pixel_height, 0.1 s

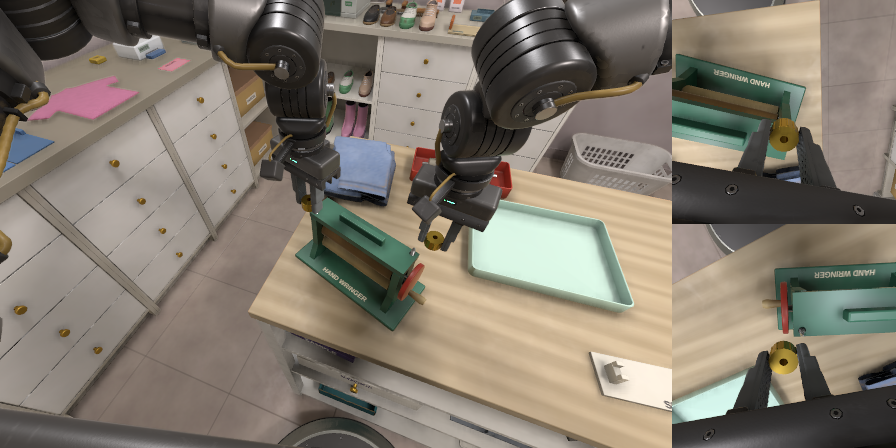R 165 385 298, 0 100 0, -86 0 50, 28. L -50 386 385, 0 100 0, -77 0 64, 29. Base. Camera 589, 0 76 65, 100 0 0

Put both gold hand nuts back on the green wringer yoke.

R419235200500498500490 L314194200500499500490 B500500500
